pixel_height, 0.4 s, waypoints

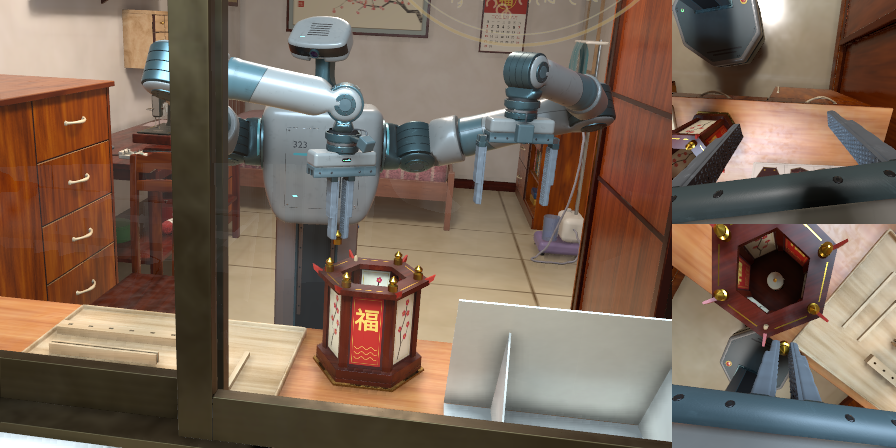R 21 404 1322, -1 100 0, -93 -1 -37, 14. L 376 334 1377, 0 100 0, 100 0 5, 128. Base. Camera 655, 1 28 96, 100 -4 0

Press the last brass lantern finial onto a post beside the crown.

R357238240499500499486 L510197322 B500500500
